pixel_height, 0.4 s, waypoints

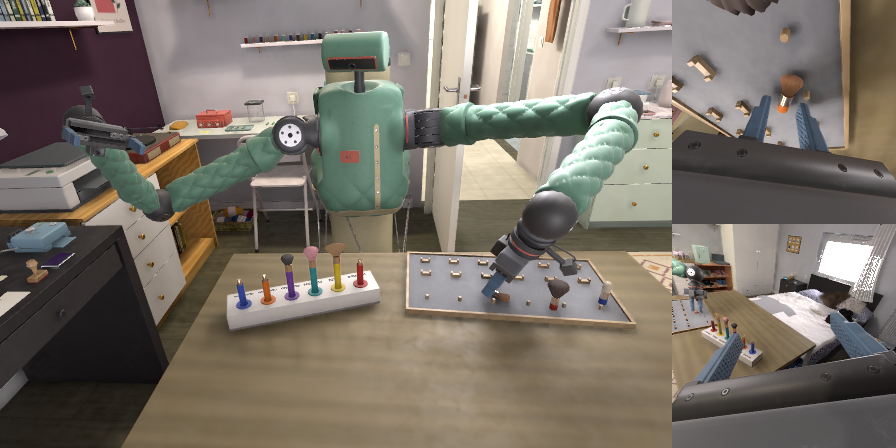R -481 203 805, 66 7 -74, -68 -37 -64, 110. L 308 523 692, -27 93 26, -69 0 -72, 33. Base. Camera 555, -2 46 89, 100 5 0

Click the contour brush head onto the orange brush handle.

R109144351 L491288024500500500500 B500500500
